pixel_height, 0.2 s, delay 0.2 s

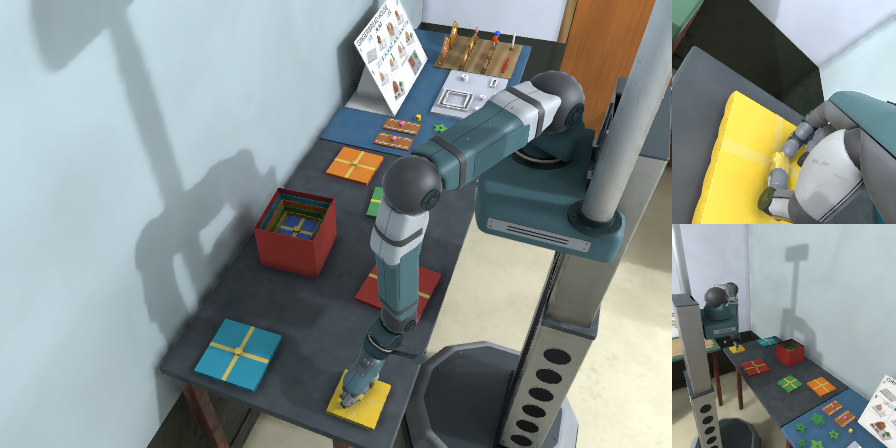R -3 1203 637, -11 99 5, -72 -4 -69, 6, tips 18 31 106, 18 60 108, 6 43 71. Base. Camera 1213, -3 71 70, 100 4 0

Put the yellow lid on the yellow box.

R356396013491516492494t500502499i501496498m500500496 B500500500
